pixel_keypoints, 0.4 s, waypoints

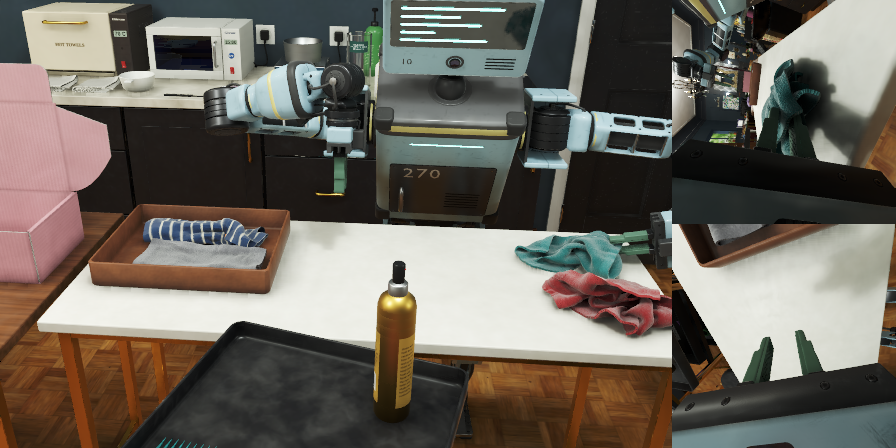R 9 -80 1349, -2 97 26, 11 -26 96, 30. L 595 45 1404, -94 12 31, 23 90 36, 15. Base. Camera 1477, 1 -90 -43

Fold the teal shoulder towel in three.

R505353500 L838522502777541500776524502 B500500500
